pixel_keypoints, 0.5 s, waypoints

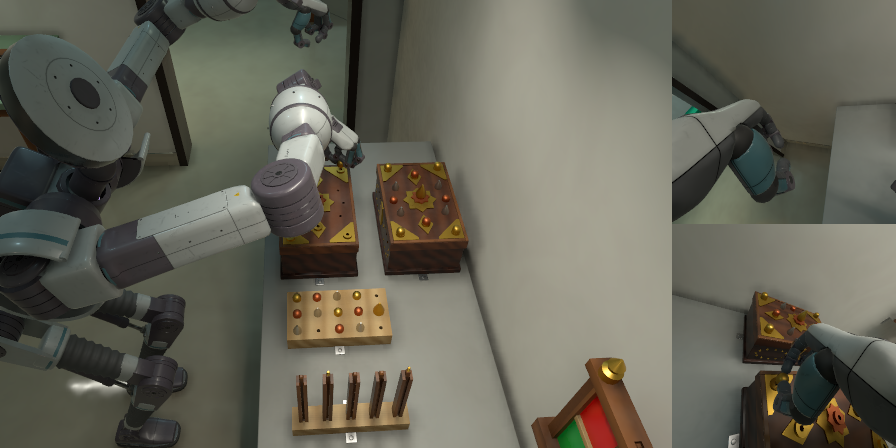R 13 -164 1449, -2 67 74, 90 34 -28, 5, tips 25 39 134, 29 74 136, 9 56 79. L -69 -513 1472, -3 67 74, -72 50 -48, 10, tips 24 -37 133, 26 -79 135, 9 -54 93. Base. Camera 1130, 2 -67 -74

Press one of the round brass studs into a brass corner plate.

R505369509501418508506420510t504526486i502476484m500499500 L475169500470234498480227501t500501500i500500500m500500500 B500500500
